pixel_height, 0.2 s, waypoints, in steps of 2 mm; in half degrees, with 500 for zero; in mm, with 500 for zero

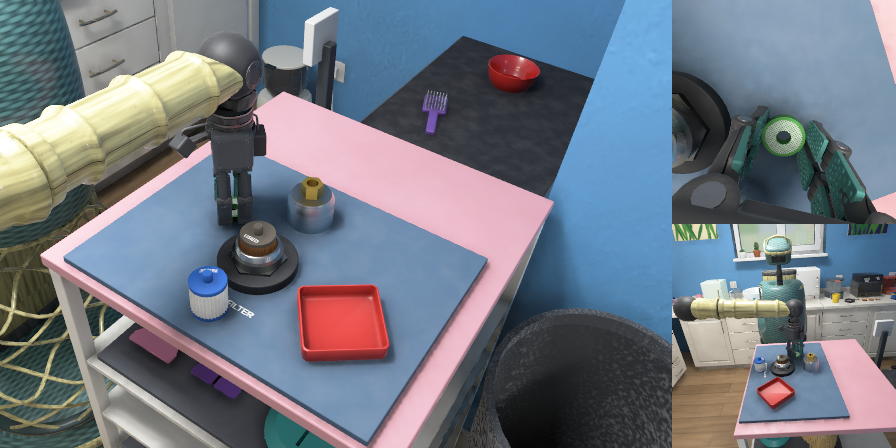R -106 636 755, 0 100 0, -22 0 98, 44. Camera 1531, 5 66 75, 100 -8 0

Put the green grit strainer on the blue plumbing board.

R232202447500500500490
